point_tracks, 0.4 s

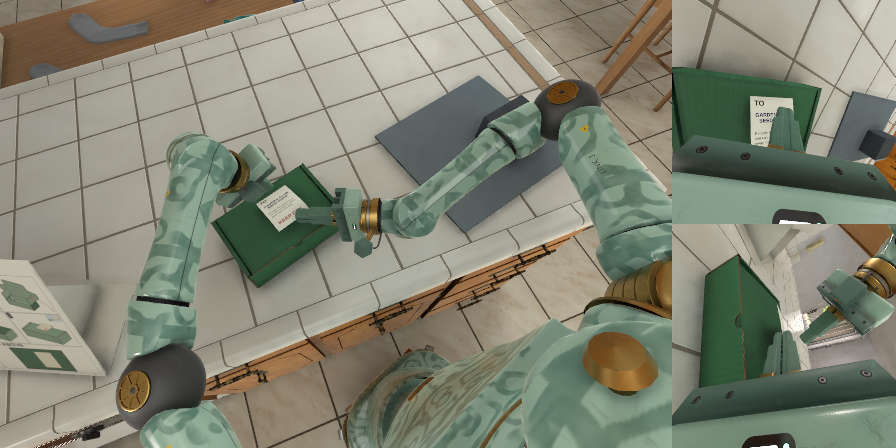R -65 -17 680, -97 -2 25, -19 -58 -79, 0. L -141 -77 694, 25 5 97, 76 -63 -17, 0. Base. Camera 1648, -5 -42 -91
0: (362.2, 215.3, 0.651)
1: (303.2, 217.6, 0.688)
2: (300.4, 211.4, 0.672)
10: (232.4, 173.3, 0.578)
11: (268.3, 181.2, 0.692)
12: (261.1, 187.7, 0.696)
base: (0.000, 0.000, 0.000)

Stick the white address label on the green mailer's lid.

0: (363.7, 220.7, 0.666)
1: (305.9, 222.8, 0.704)
2: (303.3, 216.9, 0.687)
10: (237.9, 183.5, 0.600)
11: (271.8, 189.5, 0.714)
12: (264.8, 195.8, 0.717)
